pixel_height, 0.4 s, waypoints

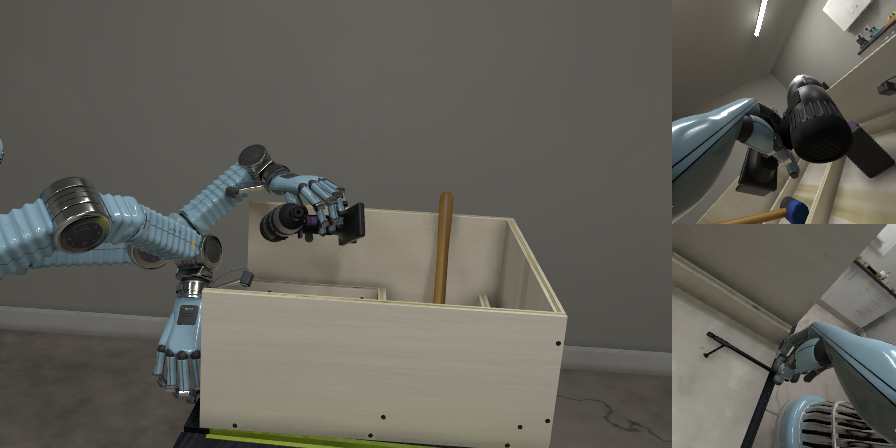R -202 737 1423, 12 97 23, -11 24 -96, 1, tips 16 75 127, 25 92 127, 7 93 127, -11 91 123, -28 93 107. L -6 505 1673, 38 86 -33, -50 49 71, 50, tips 16 -48 128, 24 -111 128, 7 -119 128, -11 -125 123, -28 -120 107. Camera 766, 2 28 96, 100 -6 0

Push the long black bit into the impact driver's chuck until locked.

R197388030500500500499t501508499i499495500m500494499r500500500l500500500 L317227265499500501485t499488500i500505498m500510495r500504500l502503501
